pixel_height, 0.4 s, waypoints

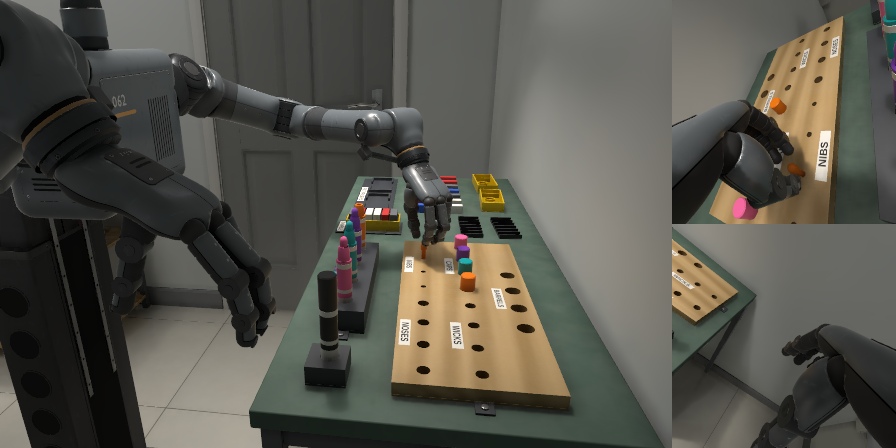R -123 199 363, 0 100 0, 99 0 -17, 96, tips 17 -13 122, 29 106 123, 6 107 125, -18 107 121. L 159 363 918, 0 100 0, -47 0 88, 24, tips 17 -27 123, 25 -67 124, 6 -67 124, -13 -40 66. Base. Camera 412, -1 34 94, 100 3 0

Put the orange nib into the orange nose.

L422242032500500500488t500495500i500507500m500507500r500500500 B500500500
